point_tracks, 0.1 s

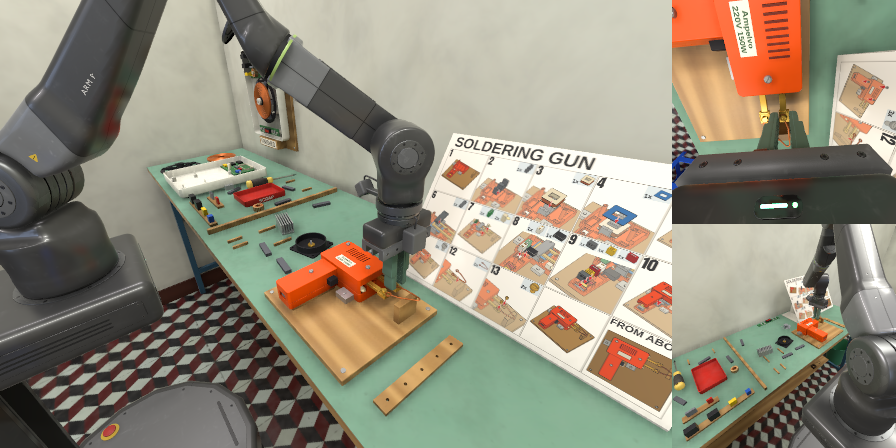R 103 95 532, 5 88 47, 79 -32 52, 14. Base. Camera 402, -5 -88 -47
0: (397.1, 216.2, 0.475)
1: (387.4, 281.9, 0.523)
2: (400.8, 273.8, 0.540)
base: (0.000, 0.000, 0.000)

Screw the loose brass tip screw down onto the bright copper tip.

0: (397.1, 216.0, 0.476)
1: (391.4, 283.5, 0.518)
2: (396.9, 272.2, 0.545)
